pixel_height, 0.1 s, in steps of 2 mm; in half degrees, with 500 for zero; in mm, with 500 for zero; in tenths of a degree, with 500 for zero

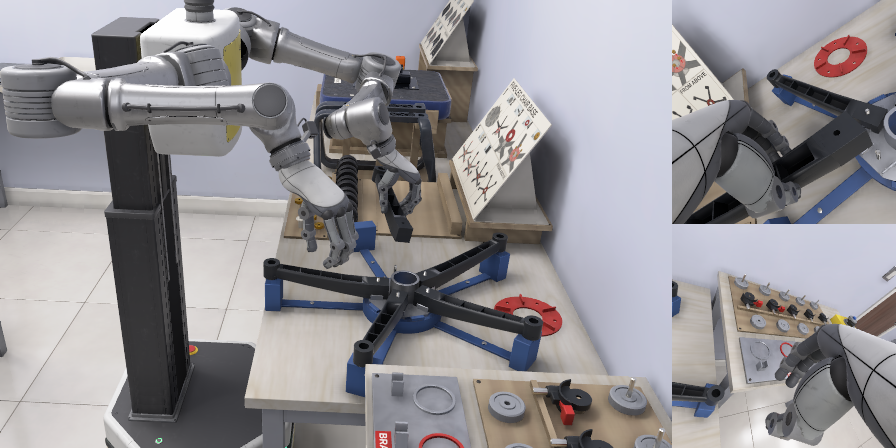R 3 528 932, 0 100 0, 75 0 -66, 39, tips 14 23 134, 25 78 135, 7 79 136, -11 79 131. L 160 671 1384, -17 99 1, -97 -17 -16, 28, tips 15 -29 134, 24 -73 135, 6 -73 135, -12 -73 131. Base. Camera 1620, 2 46 89, 100 -4 0

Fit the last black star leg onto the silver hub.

R325249546500500500501t500500500i500500500m500499500 L390221466501489501485t502463485i498522492m499512496r500505499
